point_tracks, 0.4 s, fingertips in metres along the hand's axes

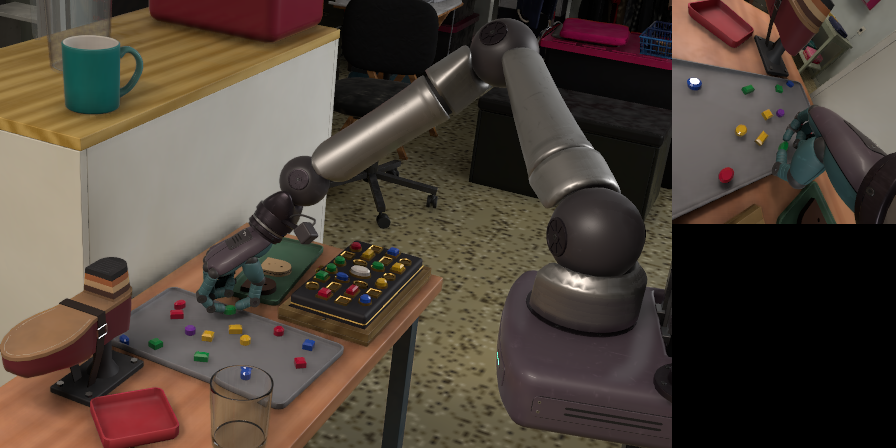R -166 137 1567, -8 91 41, -94 7 -34, 7, tips 18 31 107, 18 61 108, 6 43 70, -10 40 62, -21 40 56. Camera 1584, 8 -91 -41
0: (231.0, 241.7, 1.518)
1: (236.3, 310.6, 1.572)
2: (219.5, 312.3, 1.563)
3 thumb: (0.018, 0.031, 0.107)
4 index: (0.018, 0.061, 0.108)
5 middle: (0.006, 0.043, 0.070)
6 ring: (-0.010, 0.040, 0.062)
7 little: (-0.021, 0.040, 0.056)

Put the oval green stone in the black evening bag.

0: (295.9, 211.8, 1.534)
1: (297.1, 282.4, 1.584)
2: (281.7, 280.9, 1.583)
3 thumb: (0.017, 0.032, 0.105)
4 index: (0.018, 0.057, 0.106)
5 middle: (0.006, 0.044, 0.066)
6 ring: (-0.010, 0.042, 0.059)
7 little: (-0.021, 0.041, 0.054)
